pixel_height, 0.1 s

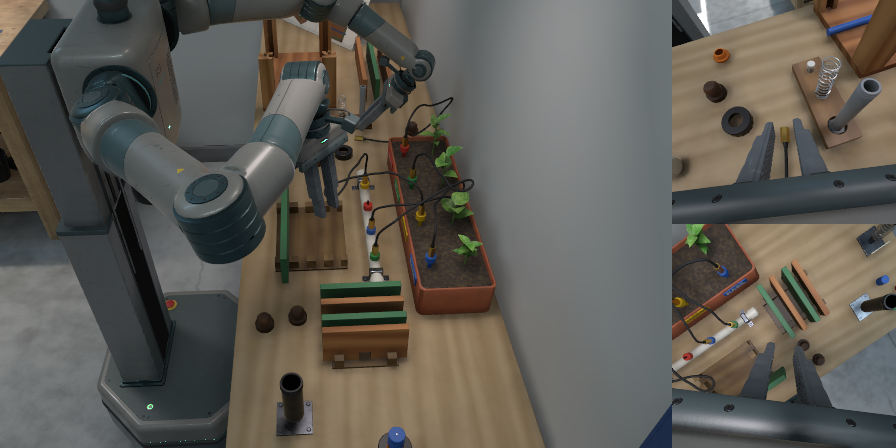R -19 759 869, 13 98 -11, -64 0 -77, 28. L 80 992 1521, -61 79 9, 15 0 99, 28. Base. Camera 1055, 0 68 73, 100 0 0

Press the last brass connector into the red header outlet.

R325205296 L361123058500500499500 B500500500
